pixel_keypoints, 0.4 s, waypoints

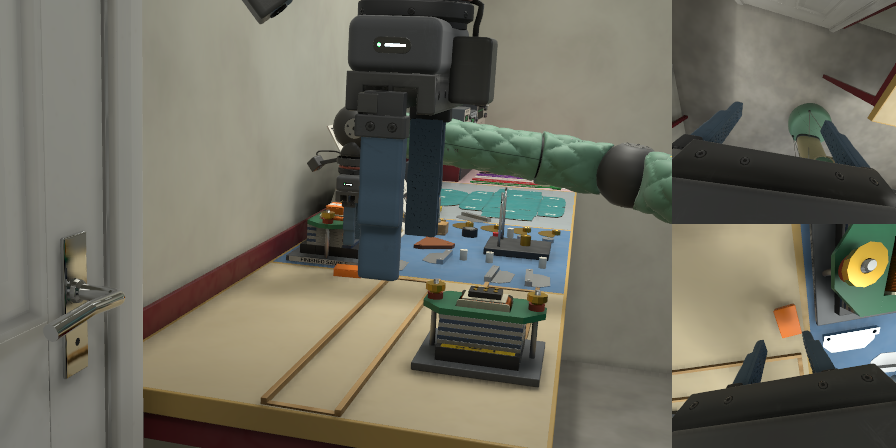R 31 22 1652, -4 98 19, 24 -17 96, 50. L 39 6 501, -4 98 19, 28 -18 95, 110. Base. Camera 422, 4 -98 -19

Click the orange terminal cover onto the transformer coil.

R515440508509537509516526508 L578198499585486499541549499 B500500500
